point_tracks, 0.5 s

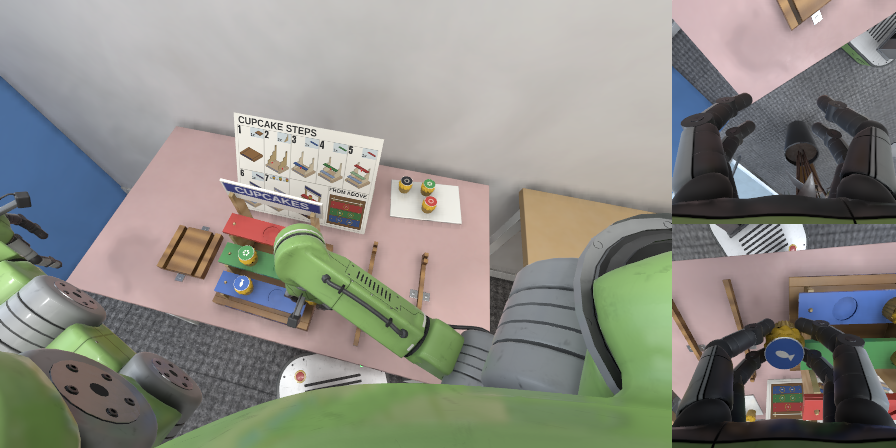R -50 164 665, 1 47 88, -96 -24 14, 21, tips 18 -17 146, 18 20 146, -18 17 146, -18 -19 146. L -616 62 603, 0 48 88, 67 65 -35, 71, tips 18 44 146, 18 -43 147, -18 -44 147, -18 44 146. Base. Camera 826, 0 -48 -88
0: (308.2, 279.3, 0.559)
1: (321.7, 297.4, 0.663)
2: (304.5, 292.4, 0.668)
3: (0.018, -0.017, 0.146)
4: (0.018, 0.020, 0.146)
5: (-0.018, 0.017, 0.146)
6: (-0.018, -0.019, 0.146)
10: (-26.0, 225.7, 0.498)
11: (44.2, 268.5, 0.587)
12: (30.5, 238.1, 0.619)
13: (0.018, 0.044, 0.146)
14: (0.018, -0.043, 0.147)
15: (-0.018, -0.044, 0.147)
16: (-0.018, 0.044, 0.146)
base: (0.000, 0.000, 0.000)

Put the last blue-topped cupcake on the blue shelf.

0: (259.5, 286.8, 0.583)
1: (279.3, 303.5, 0.686)
2: (263.1, 298.7, 0.691)
5: (-0.018, 0.016, 0.146)
10: (-26.1, 225.8, 0.498)
11: (44.2, 268.7, 0.588)
12: (30.4, 238.1, 0.620)
14: (0.018, -0.044, 0.147)
